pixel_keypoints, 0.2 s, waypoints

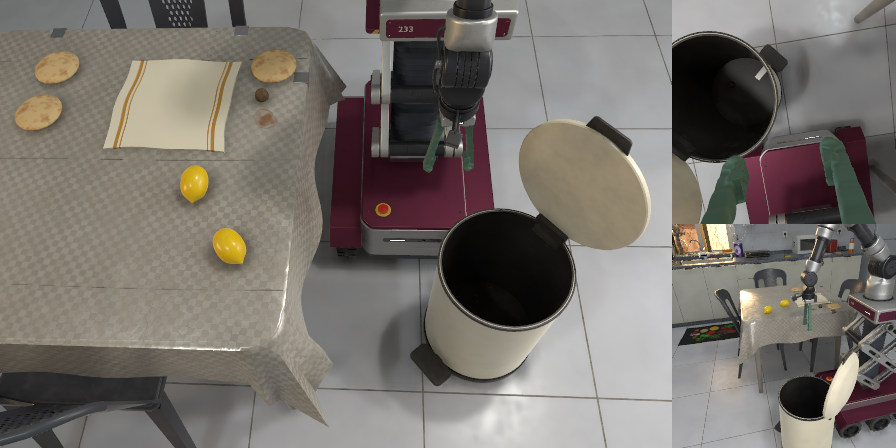R 225 -122 1130, 6 52 85, -100 3 5, 62. Camera 1745, -6 -50 -86

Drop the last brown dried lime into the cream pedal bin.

R569305496588368497547370497
